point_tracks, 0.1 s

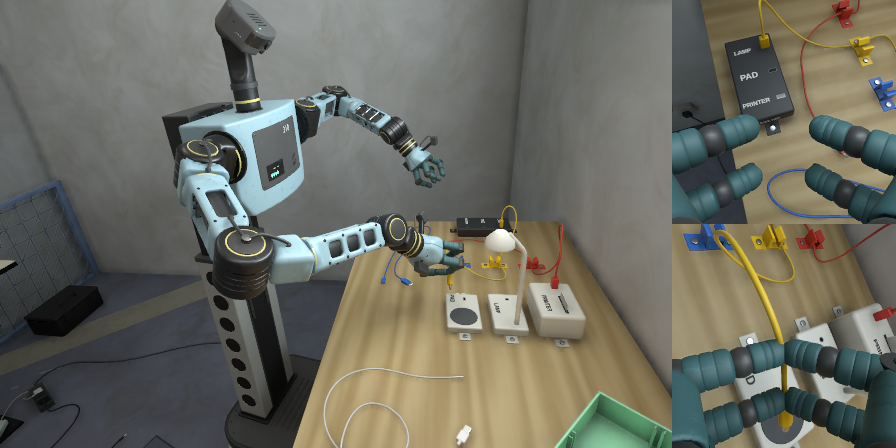R 270 99 907, 76 39 52, 63 -28 -72, 0, tips 19 -5 109, 19 6 109, -19 6 109, -19 -6 109. L 324 -127 1221, 66 75 -2, -49 42 -76, 27, tips 19 22 109, 19 -22 109, -19 -22 109, -19 22 109. Base. Camera 617, -11 -90 -43
0: (417.1, 247.0, 0.845)
1: (447.2, 266.2, 0.914)
2: (454.4, 264.4, 0.900)
3: (0.019, -0.005, 0.109)
4: (0.019, 0.006, 0.109)
5: (-0.019, 0.006, 0.109)
6: (-0.019, -0.006, 0.109)
10: (413.2, 153.8, 1.223)
11: (436.2, 185.1, 1.203)
12: (440.6, 180.0, 1.239)
13: (0.019, 0.022, 0.109)
14: (0.019, -0.022, 0.109)
15: (-0.019, -0.022, 0.109)
16: (-0.019, 0.022, 0.109)
base: (0.000, 0.000, 0.000)

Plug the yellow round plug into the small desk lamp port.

0: (420.1, 250.8, 0.855)
1: (449.3, 258.3, 0.934)
2: (456.5, 258.0, 0.919)
3: (0.019, 0.005, 0.100)
4: (0.019, -0.009, 0.095)
5: (-0.019, -0.010, 0.095)
6: (-0.019, 0.010, 0.094)
10: (413.2, 153.8, 1.223)
11: (436.2, 185.2, 1.203)
12: (440.6, 180.0, 1.240)
15: (-0.019, -0.021, 0.109)
16: (-0.019, 0.022, 0.110)
